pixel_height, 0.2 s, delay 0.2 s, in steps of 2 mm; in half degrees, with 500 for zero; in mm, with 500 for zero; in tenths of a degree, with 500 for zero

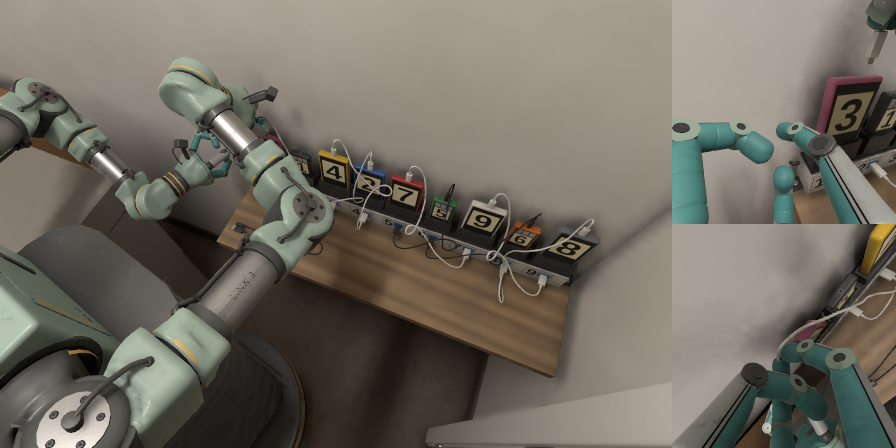R -202 656 614, 24 84 48, -31 53 -79, 13, tips 0 28 99, 7 1 141, -7 1 141. L -292 757 640, 67 8 74, 66 -53 -53, 10, tips 0 0 147, 16 -10 108, -17 -10 109. Base. Camera 1705, -4 88 48, 100 5 0

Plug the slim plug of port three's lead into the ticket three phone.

R260119523497500502488t500500500i490500495m510499495 L236144476503496501501t500501500i500500501m500500500 B500500500
